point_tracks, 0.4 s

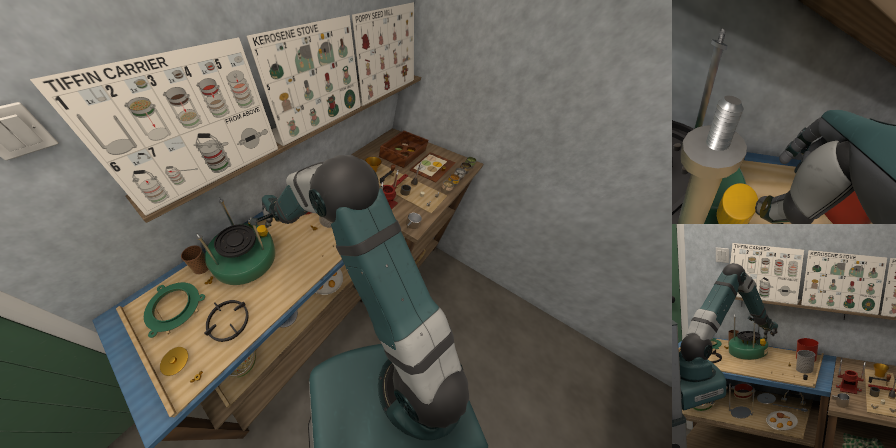R -254 -23 875, -36 53 77, -29 -85 45, 28, tips 15 17 124, 15 77 125, 6 43 75. Base. Camera 773, 0 -66 -75
0: (270.1, 196.2, 0.783)
1: (266.2, 222.2, 0.864)
2: (264.1, 211.1, 0.886)
3: (0.015, 0.017, 0.124)
4: (0.015, 0.077, 0.125)
5: (0.006, 0.043, 0.075)
base: (0.000, 0.000, 0.000)

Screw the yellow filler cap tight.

0: (259.8, 197.0, 0.772)
1: (264.8, 224.9, 0.854)
2: (260.0, 215.0, 0.877)
3: (0.015, 0.016, 0.124)
